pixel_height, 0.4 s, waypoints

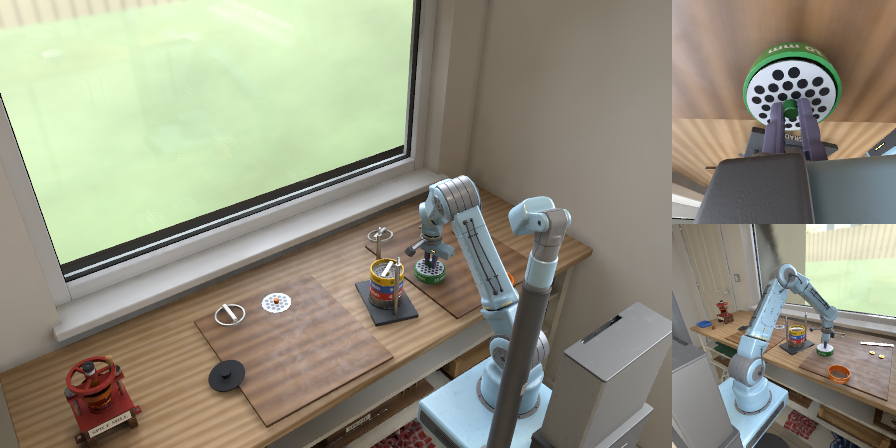R 294 1180 1512, -1 100 -1, 77 0 -64, 14. Base. Camera 1241, 0 56 83, 100 1 0

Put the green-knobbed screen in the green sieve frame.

R427267035500500500486
